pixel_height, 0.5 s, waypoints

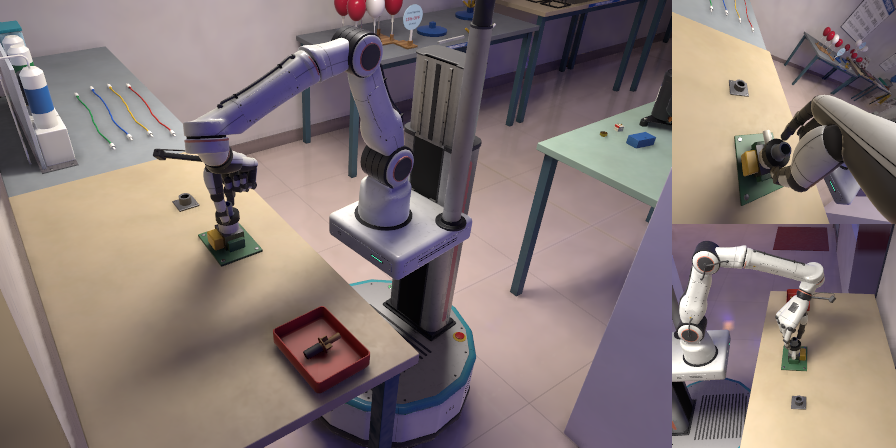R -261 755 1145, 0 100 -1, 10 1 99, 36, tips 15 27 176, 23 104 178, 9 64 89, -15 61 79, -31 60 72. Base. Camera 866, 1 57 82, 100 -1 0

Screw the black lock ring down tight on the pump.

R240186168504496540516t505488500i499512500m500498515r501496508l501497509
